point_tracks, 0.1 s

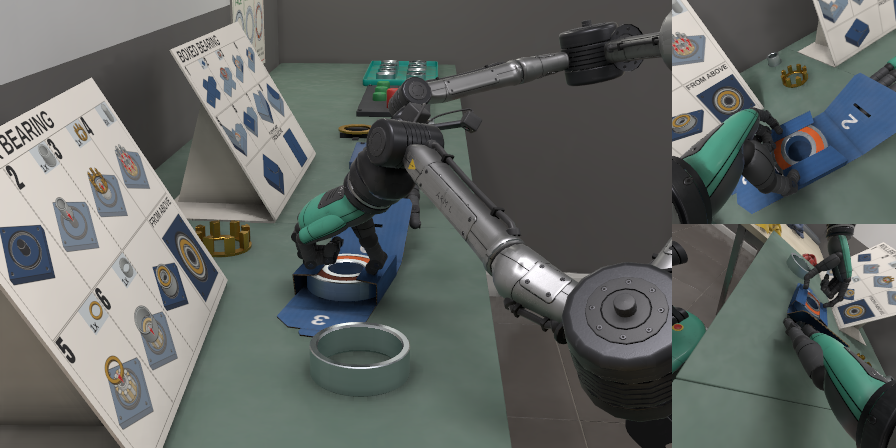R 92 24 1265, 0 96 28, -34 26 -90, 29, tips 56 104 74, 27 143 97, 4 153 102, -17 145 98, -40 123 85. L 7 50 1046, 14 78 61, 93 10 -35, 42, tips 15 -8 118, 15 -85 119, 6 -44 75, -10 -40 66, -21 -39 60. Base. Camera 426, -1 -95 -32
0: (398.4, 159.9, 1.232)
1: (401.1, 234.4, 1.287)
2: (392.0, 243.5, 1.242)
3: (0.056, 0.104, 0.074)
4: (0.027, 0.143, 0.097)
5: (0.004, 0.153, 0.102)
6: (-0.017, 0.145, 0.098)
7: (-0.040, 0.123, 0.085)
10: (326.3, 185.1, 0.974)
11: (364.0, 266.9, 1.036)
12: (317.2, 260.9, 1.057)
13: (0.015, -0.008, 0.118)
14: (0.015, -0.085, 0.119)
15: (0.006, -0.044, 0.075)
16: (-0.010, -0.040, 0.066)
17: (-0.021, -0.039, 0.060)
base: (0.000, 0.000, 0.000)

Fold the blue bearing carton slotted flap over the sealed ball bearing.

0: (395.4, 162.4, 1.216)
1: (398.2, 237.7, 1.271)
2: (388.7, 247.1, 1.226)
6: (-0.018, 0.145, 0.097)
7: (-0.040, 0.123, 0.086)
10: (326.8, 191.9, 0.977)
11: (363.5, 273.1, 1.039)
12: (317.3, 266.8, 1.060)
13: (0.012, -0.007, 0.118)
16: (-0.010, -0.041, 0.066)
